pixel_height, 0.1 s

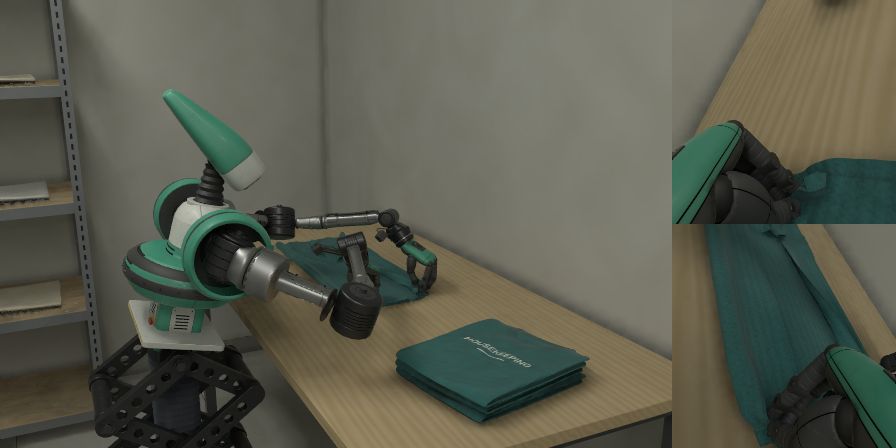R 50 690 1774, 0 100 3, 30 -3 95, 0, tips 15 36 123, 22 47 125, 5 45 125, -13 47 122, -28 49 109. L 234 689 1853, 2 100 -1, -89 2 46, 0, tips 14 -34 124, 21 -49 125, 2 -49 126, -13 -47 122, -28 -49 109. Base. Camera 707, 0 26 97, 100 2 0

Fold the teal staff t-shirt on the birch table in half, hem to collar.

R358297019500500500500t506536481i496479488m500490494r500501500l500501500 L421287018500500500499t507460479i498523488m503514492r500501500l500500500
